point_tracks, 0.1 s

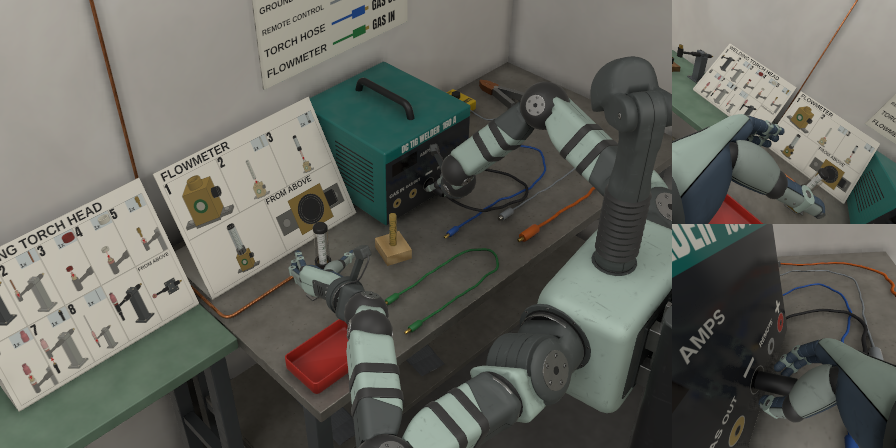R 238 -86 2030, -56 19 81, 79 -15 59, 32, tips 13 17 105, 20 61 105, 5 62 105, -8 33 56. L -20 57 1525, 16 -45 88, 98 -6 -21, 81, tips 13 10 103, 18 -89 104, 3 -89 105, -11 -90 102. Base. Camera 1322, -6 -76 -65
0: (470.8, 174.7, 1.933)
1: (427.7, 187.9, 2.015)
2: (443.7, 185.1, 2.045)
3: (0.013, 0.017, 0.105)
4: (0.020, 0.061, 0.105)
5: (0.005, 0.062, 0.105)
6: (-0.008, 0.033, 0.056)
10: (311.1, 290.1, 1.420)
11: (351.7, 253.5, 1.515)
12: (296.4, 256.2, 1.536)
13: (0.013, 0.010, 0.103)
14: (0.018, -0.089, 0.104)
15: (0.003, -0.089, 0.105)
16: (-0.011, -0.090, 0.102)
base: (0.000, 0.000, 0.000)

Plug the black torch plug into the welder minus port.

0: (472.8, 172.6, 1.925)
1: (429.5, 185.9, 2.007)
2: (445.3, 183.2, 2.037)
5: (0.006, 0.061, 0.105)
6: (-0.008, 0.033, 0.057)
10: (311.1, 289.9, 1.420)
11: (351.6, 253.4, 1.515)
12: (296.4, 256.1, 1.536)
